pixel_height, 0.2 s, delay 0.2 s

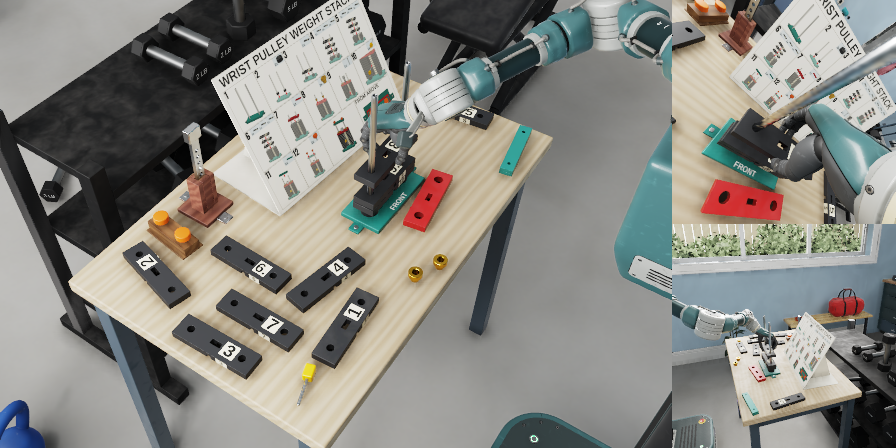R 97 984 1056, 4 99 10, -83 -2 56, 40, tips 13 20 124, 23 75 125, 5 75 125, -10 43 56, -22 42 51. Base. Camera 1108, 0 75 67, 100 0 0

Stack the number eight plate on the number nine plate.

R384170080500500500485t504534489i499483496m500482494r500499500l500500500 B500500500
